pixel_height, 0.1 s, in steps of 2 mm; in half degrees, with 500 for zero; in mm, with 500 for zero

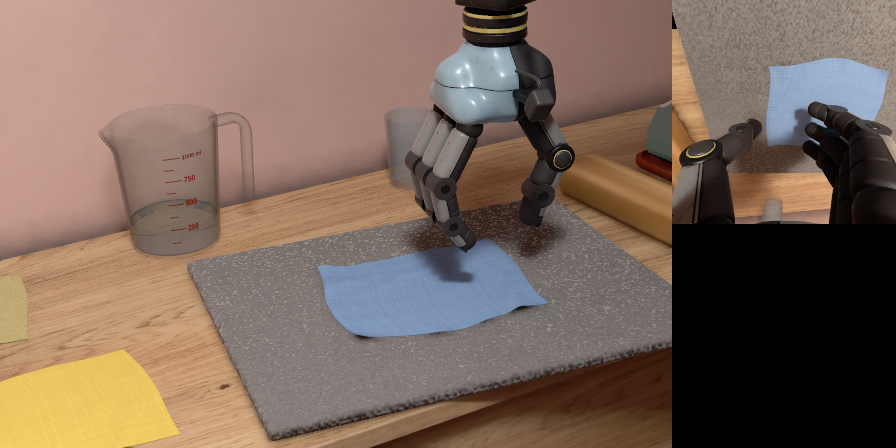R 134 445 996, 0 100 -1, -96 -1 -27, 59, tips 0 -42 176, 30 40 178, 0 40 178, -30 40 178. Camera 1368, -2 41 91, 100 5 0

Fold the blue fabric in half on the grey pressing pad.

R490229451500500500492t500505500i500495500m500495500r500495500
